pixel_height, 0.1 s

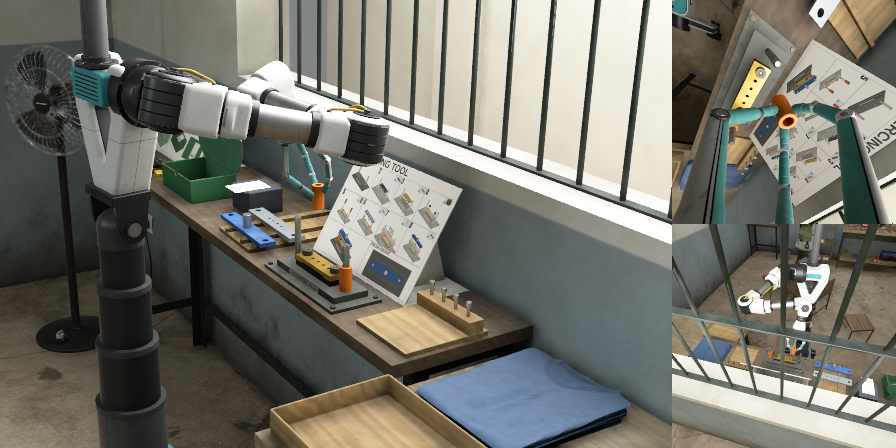R -38 696 2181, 35 93 11, 77 -35 53, 24, tips 0 -16 198, 17 10 199, -17 10 199. Base. Camera 916, 0 34 94, 100 -1 0

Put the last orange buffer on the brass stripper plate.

R300188213500500501485t500516494i475487490m524487491 B500500500
